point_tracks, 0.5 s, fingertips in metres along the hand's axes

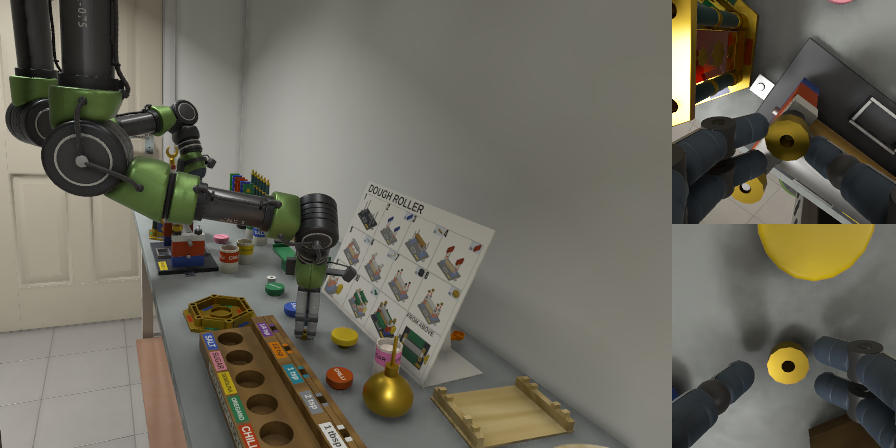R -59 193 900, -11 96 26, 4 27 -96, 34, tips 0 -26 146, 12 25 147, -12 25 146. L -412 -53 1291, -24 91 35, 79 39 -47, 20, tips 0 20 146, 12 -17 147, -12 -17 146. Base. Camera 456, 10 -96 -26
0: (310.0, 265.1, 0.869)
1: (304.6, 317.2, 0.926)
2: (304.0, 330.5, 0.874)
3 thumb: (0.000, -0.026, 0.146)
4 index: (0.012, 0.025, 0.147)
5 middle: (-0.012, 0.025, 0.146)
10: (191.1, 162.3, 1.249)
11: (190.1, 206.4, 1.282)
12: (180.8, 201.1, 1.301)
13 thumb: (0.000, 0.020, 0.146)
14 index: (0.012, -0.017, 0.147)
15 middle: (-0.012, -0.017, 0.146)
base: (0.000, 0.000, 0.000)

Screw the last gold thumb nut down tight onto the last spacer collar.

0: (308.7, 270.8, 0.869)
1: (303.3, 324.3, 0.919)
2: (302.8, 334.0, 0.882)
3 thumb: (0.000, -0.017, 0.145)
4 index: (0.012, 0.017, 0.147)
5 middle: (-0.012, 0.019, 0.147)
10: (192.4, 160.2, 1.280)
11: (185.1, 202.7, 1.311)
12: (168.7, 195.1, 1.307)
13 thumb: (0.000, 0.023, 0.145)
14 index: (0.012, -0.023, 0.146)
15 middle: (-0.012, -0.022, 0.146)
